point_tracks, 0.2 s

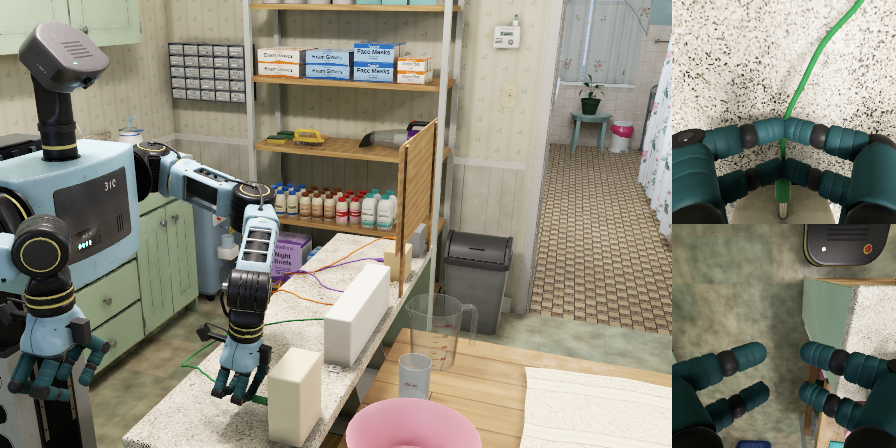R -373 235 870, -1 94 33, 33 -31 89, 22, tips 19 -20 109, 19 19 109, -19 19 109, -19 -19 109. L -172 313 1132, -13 92 37, 34 -31 89, 0, tips 19 6 109, 19 -6 109, -19 -7 108, -19 6 108. Base. Camera 1563, 1 -94 -33
0: (52.3, 315.8, 0.830)
1: (53.2, 402.5, 0.851)
2: (75.0, 385.6, 0.889)
3: (0.019, -0.020, 0.109)
4: (0.019, 0.019, 0.109)
5: (-0.019, 0.019, 0.109)
6: (-0.019, -0.019, 0.109)
10: (243.8, 340.7, 1.088)
11: (241.5, 394.9, 1.141)
12: (236.2, 401.0, 1.123)
13: (0.019, 0.006, 0.109)
14: (0.019, -0.006, 0.109)
15: (-0.019, -0.007, 0.108)
16: (-0.019, 0.006, 0.108)
base: (0.000, 0.000, 0.000)

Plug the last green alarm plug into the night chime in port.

0: (52.4, 315.8, 0.831)
1: (53.1, 402.5, 0.851)
2: (75.1, 385.5, 0.889)
5: (-0.019, 0.020, 0.109)
6: (-0.019, -0.019, 0.110)
10: (245.9, 340.9, 1.087)
11: (243.5, 395.1, 1.140)
12: (238.2, 401.3, 1.122)
13: (0.019, -0.002, 0.104)
14: (0.019, 0.004, 0.100)
15: (-0.019, 0.004, 0.100)
16: (-0.019, -0.004, 0.100)
